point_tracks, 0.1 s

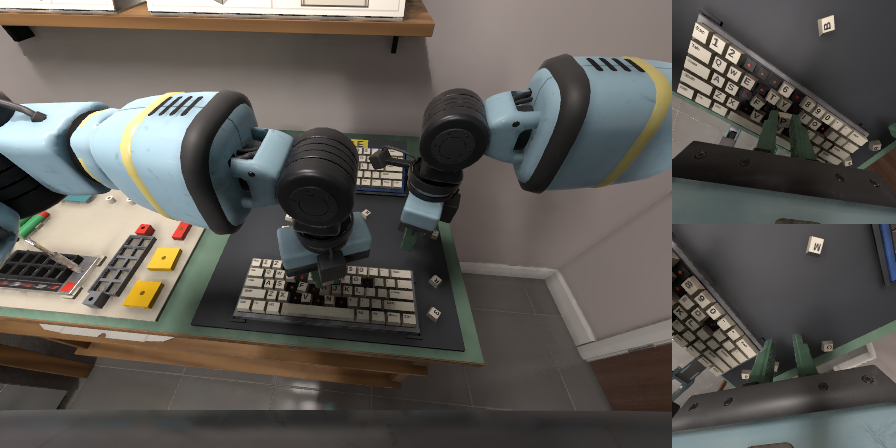R 134 24 444, 0 63 77, 41 -71 58, 25. L -15 86 396, 0 62 78, 96 -21 17, 17. Base. Head 0 51. Camera 425, 0 -62 -78
0: (428.6, 186.8, 0.351)
1: (405.9, 246.0, 0.431)
2: (411.9, 227.4, 0.457)
10: (323.0, 232.0, 0.302)
11: (336.8, 273.3, 0.399)
12: (314.3, 279.1, 0.393)
base: (0.000, 0.000, 0.000)
head: (0.002, 0.898)

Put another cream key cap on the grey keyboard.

0: (453.0, 174.0, 0.371)
1: (426.1, 232.4, 0.452)
2: (432.4, 216.0, 0.477)
10: (359.4, 232.6, 0.307)
11: (364.0, 275.4, 0.402)
12: (343.6, 276.0, 0.401)
